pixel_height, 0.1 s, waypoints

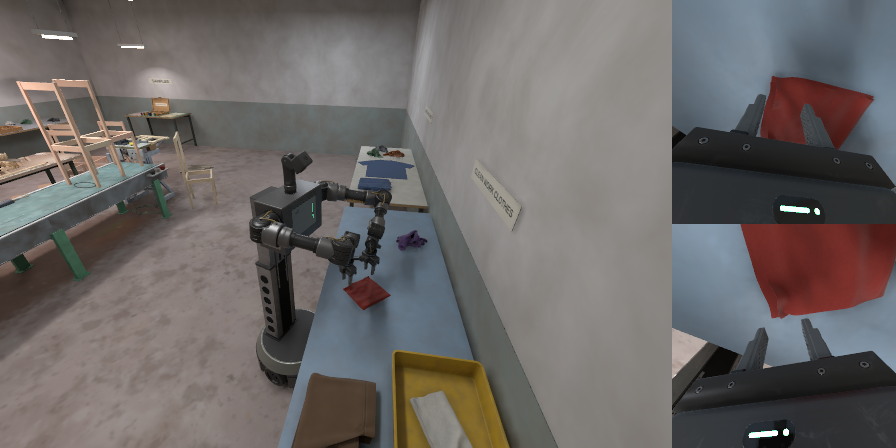R 84 1097 1234, 0 100 -1, 57 0 -82, 48. L 224 1098 1331, 0 100 0, 58 0 -82, 50. Base. Camera 1180, 1 50 86, 100 -2 0

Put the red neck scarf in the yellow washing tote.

R346279084499500499500 L368269083500499500499 B501500500
